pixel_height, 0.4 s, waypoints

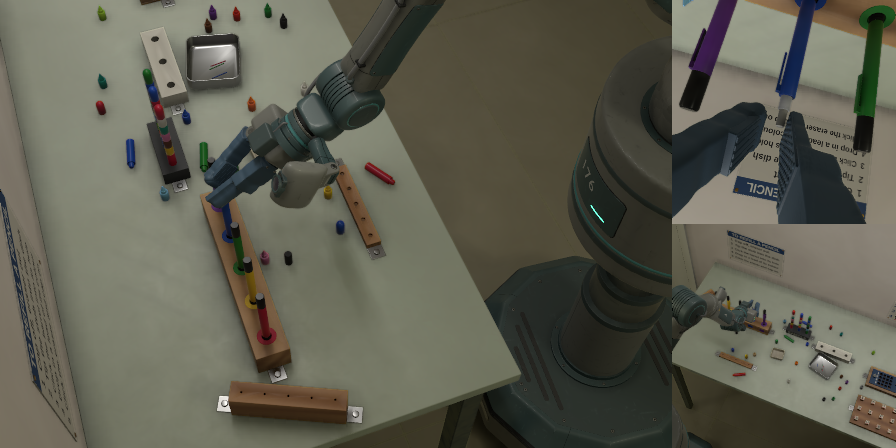R -181 1051 748, -78 56 -29, 33 -2 -94, 16. Base. Camera 1217, -1 83 55, 100 1 0

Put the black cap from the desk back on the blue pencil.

R237188171500500500500 B500499500
